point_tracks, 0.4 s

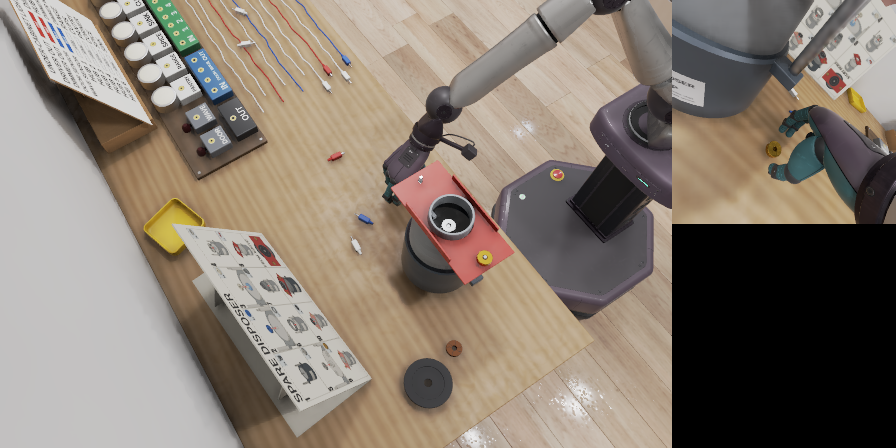R 163 -79 1310, 5 41 91, -72 65 -25, 53, tips 14 13 125, 24 80 125, 7 81 125, -10 40 66, -22 39 59. Base. Camera 1207, -5 -41 -91
0: (407.8, 163.5, 1.201)
1: (414.9, 179.6, 1.319)
2: (393.5, 199.2, 1.301)
3: (0.014, 0.013, 0.125)
4: (0.024, 0.080, 0.125)
5: (0.007, 0.081, 0.125)
6: (-0.010, 0.040, 0.066)
7: (-0.022, 0.039, 0.059)
base: (0.000, 0.000, 0.000)

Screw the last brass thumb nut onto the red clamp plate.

0: (408.6, 164.2, 1.201)
1: (415.6, 180.3, 1.319)
2: (394.3, 199.8, 1.301)
4: (0.024, 0.081, 0.125)
5: (0.007, 0.080, 0.125)
6: (-0.010, 0.040, 0.065)
7: (-0.021, 0.040, 0.060)
